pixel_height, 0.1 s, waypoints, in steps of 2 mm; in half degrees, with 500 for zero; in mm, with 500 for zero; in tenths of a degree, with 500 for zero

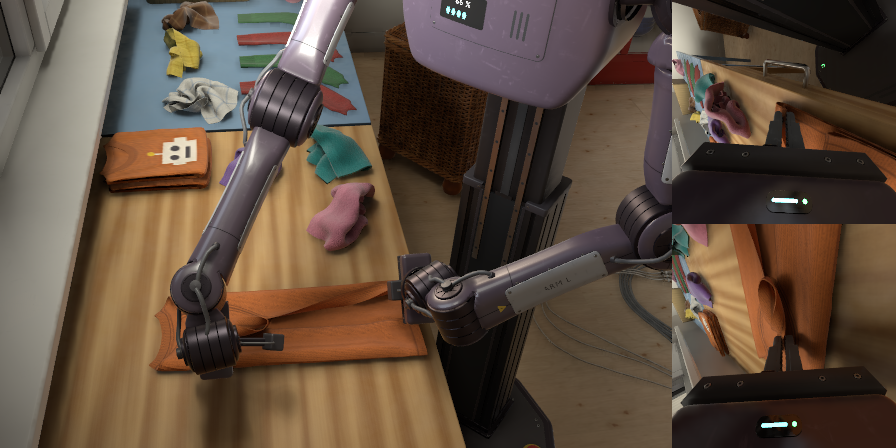R -168 926 804, -10 71 70, 9 71 -70, 4. L 144 930 922, -9 71 70, 10 71 -70, 5. Base. Camera 1717, 2 65 76, 100 -3 0

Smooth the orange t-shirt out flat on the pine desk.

R217335399500500499530 L405288397499500501529 B500500500
